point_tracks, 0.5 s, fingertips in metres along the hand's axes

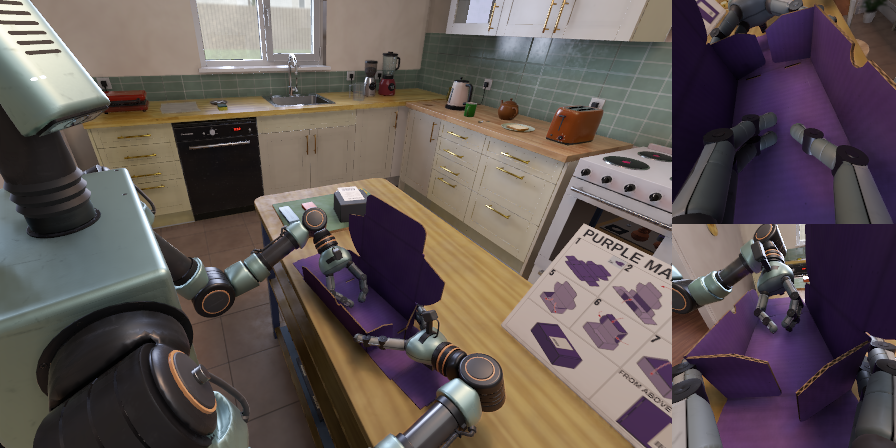R 123 224 746, -55 -21 81, 83 -23 51, 126, tips 0 -93 135, 12 90 139, -12 83 143. L 49 196 838, 46 86 -23, -88 43 -20, 14, tips 0 16 144, 12 -16 147, -12 -15 146. Base. Camera 1473, 3 -85 -52
0: (429.0, 346.7, 0.649)
1: (363.4, 332.4, 0.709)
2: (410.7, 308.5, 0.783)
3 thumb: (0.000, -0.093, 0.135)
4 index: (0.012, 0.090, 0.139)
5 middle: (-0.012, 0.083, 0.143)
10: (332.7, 257.8, 0.866)
11: (348.3, 301.5, 0.835)
12: (359.7, 295.4, 0.841)
13 thumb: (0.000, 0.016, 0.144)
14 index: (0.012, -0.016, 0.147)
15 middle: (-0.012, -0.015, 0.146)
base: (0.000, 0.000, 0.000)

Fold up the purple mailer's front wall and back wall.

0: (428.2, 345.6, 0.653)
1: (363.0, 331.3, 0.713)
2: (410.1, 308.1, 0.787)
3 thumb: (0.000, -0.090, 0.137)
4 index: (0.012, 0.078, 0.146)
5 middle: (-0.012, 0.065, 0.150)
10: (332.9, 263.2, 0.874)
11: (344.8, 308.5, 0.843)
12: (362.2, 299.3, 0.854)
13 thumb: (0.000, 0.032, 0.149)
15 middle: (-0.012, -0.017, 0.147)
